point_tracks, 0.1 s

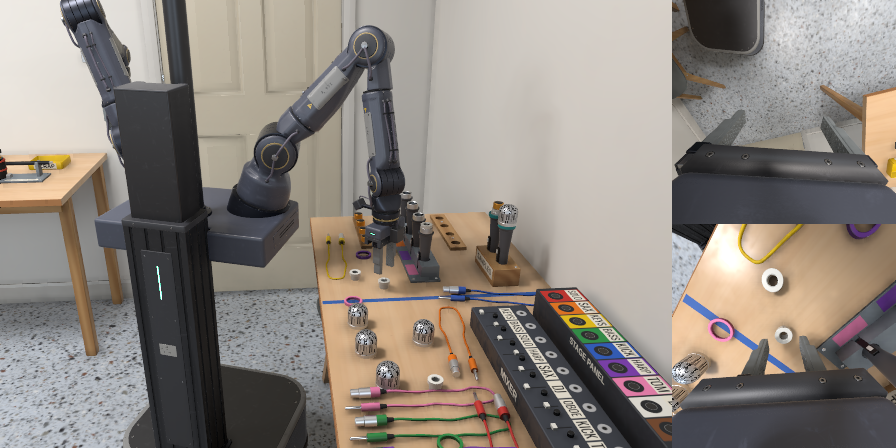R 122 104 1499, 0 92 39, 62 -30 72, 44. L -681 -314 1918, 0 92 38, -96 -10 24, 110. Base. Camera 734, 0 -92 -38
0: (384.8, 220.5, 1.453)
1: (376.2, 268.8, 1.476)
2: (390.3, 259.9, 1.522)
10: (119.7, 88.6, 1.872)
11: (107.4, 124.8, 1.934)
12: (142.6, 127.3, 1.902)
base: (0.000, 0.000, 0.000)

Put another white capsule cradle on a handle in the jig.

0: (384.9, 221.3, 1.454)
1: (376.3, 269.6, 1.477)
2: (390.4, 260.7, 1.523)
